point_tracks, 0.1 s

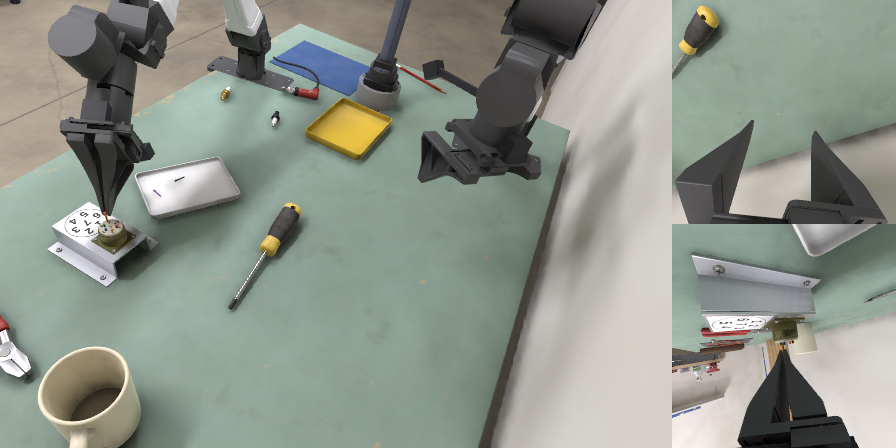R -312 -23 616, -2 98 -21, 98 5 17, 3. L 157 -74 649, -22 73 65, 90 -10 42, 75. Camera 555, 15 -68 -71
0: (116.7, 124.4, 0.641)
1: (97.4, 205.6, 0.614)
2: (115.1, 206.6, 0.618)
10: (480.1, 95.8, 0.571)
11: (469.7, 170.3, 0.669)
12: (417.0, 173.6, 0.629)

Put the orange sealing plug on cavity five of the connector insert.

0: (116.9, 124.5, 0.642)
1: (99.0, 205.9, 0.616)
2: (114.7, 206.7, 0.619)
